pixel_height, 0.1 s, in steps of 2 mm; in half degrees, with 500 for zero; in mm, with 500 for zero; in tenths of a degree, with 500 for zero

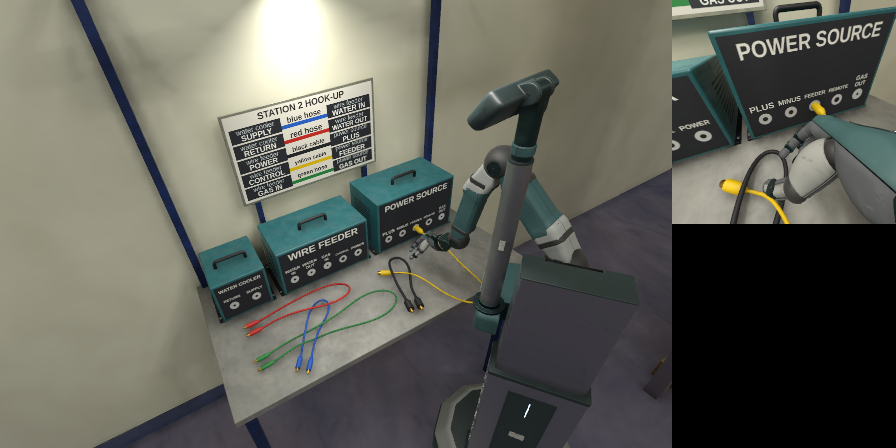R 214 1016 1128, -71 70 -1, 13 15 98, 23, tips 15 20 125, 15 73 125, 6 44 74. Base. Camera 1977, -6 59 80, 100 10 0

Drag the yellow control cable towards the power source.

R410260463506494499499t500500500i500500500m500500500 B500500500
